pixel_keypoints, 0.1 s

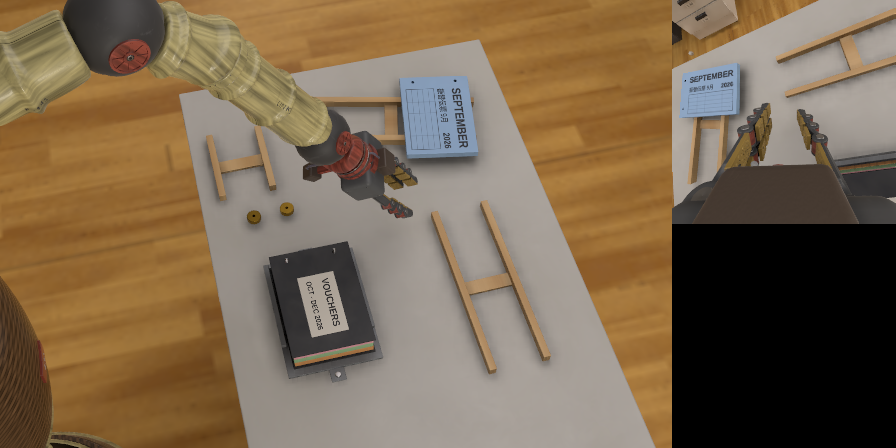R 110 -47 1668, 47 28 84, 5 94 -34, 42. Base. Camera 1455, -1 -55 -83

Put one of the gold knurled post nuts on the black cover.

R529418501558430502561480501 B500500500
